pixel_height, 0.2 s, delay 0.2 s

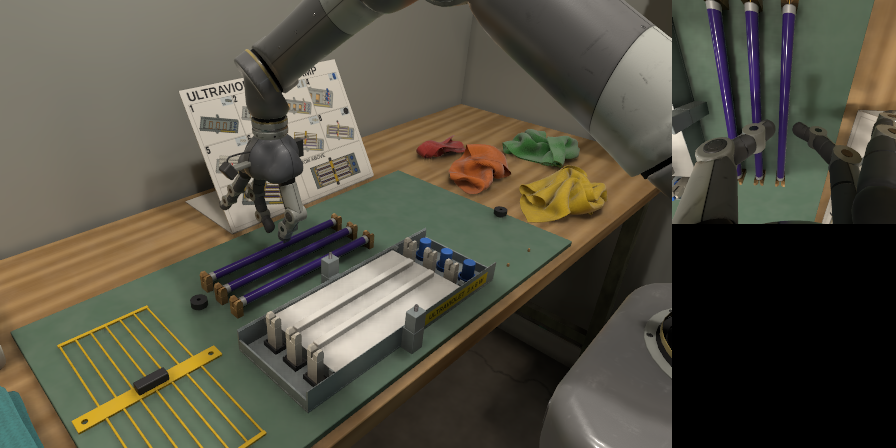R -103 487 830, 1 100 -1, -68 2 73, 23, tips 0 -24 175, 30 122 160, 0 22 178, -30 124 157. Base. Camera 565, 1 50 86, 100 -1 0

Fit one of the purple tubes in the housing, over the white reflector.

R276235056500500500501t500500500i500503497m500500499r500500500 B500500500
